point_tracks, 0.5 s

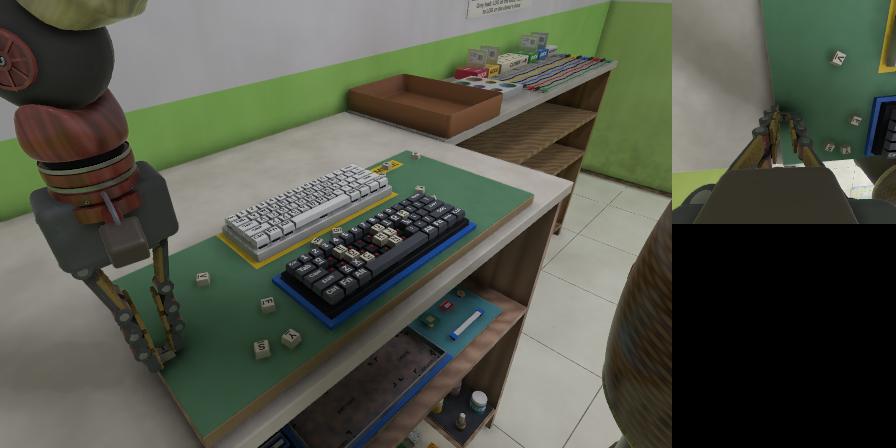R -181 117 416, 4 84 54, 78 -36 51, 14. Camera 364, -3 -84 -54
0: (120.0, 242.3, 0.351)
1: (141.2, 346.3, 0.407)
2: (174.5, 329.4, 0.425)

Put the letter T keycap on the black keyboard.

0: (164.3, 185.7, 0.353)
1: (178.6, 296.7, 0.409)
2: (209.2, 282.3, 0.427)
